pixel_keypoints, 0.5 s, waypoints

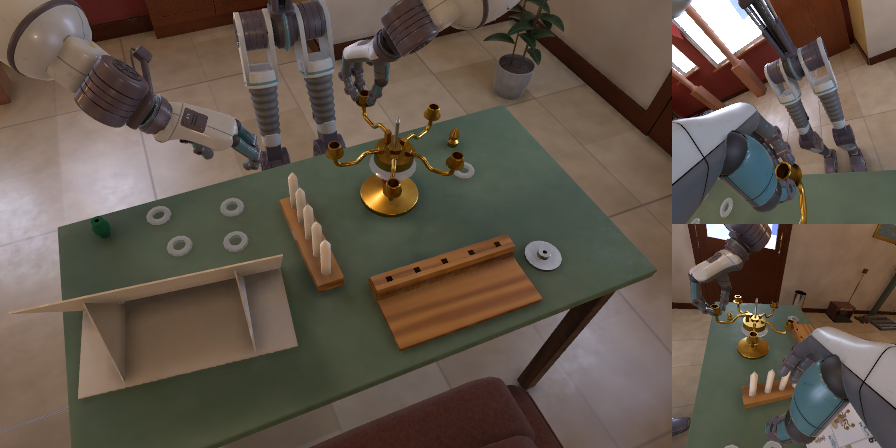R -209 -134 968, 7 33 94, 98 14 -13, 64, tips 22 16 153, 33 100 155, 9 100 154. L 64 -300 1154, -1 63 78, 73 54 -42, 17, tips 20 -35 153, 34 -73 154, 9 -72 154. Base. Camera 941, 0 -62 -79

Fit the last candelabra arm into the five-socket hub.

R372348500372392500411400501t500500500i500500500 L529237503529309506522303500t504479494i498512496m500508497 B500500500
